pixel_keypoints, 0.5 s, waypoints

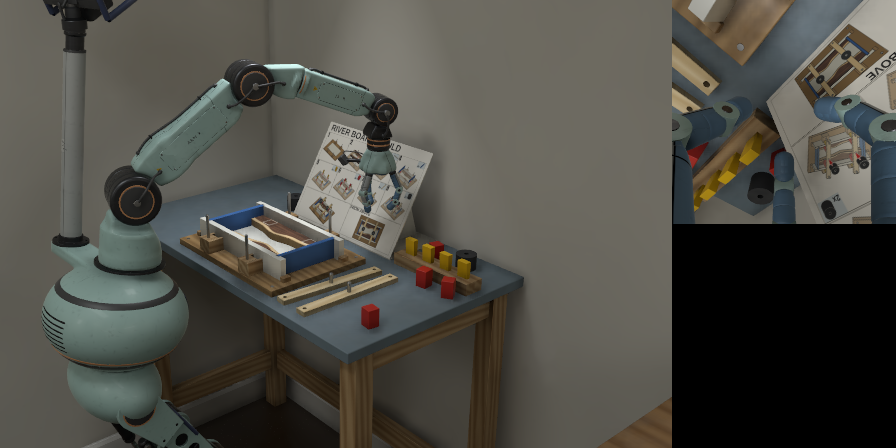R 105 -53 2234, -2 94 35, 61 -27 75, 55, tips 0 -36 146, 30 17 147, -31 18 147. Base. Camera 931, 0 -93 -37

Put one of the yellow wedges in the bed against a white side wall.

R541403500532473502546463499t500500500i500500500m500500500 B490432500
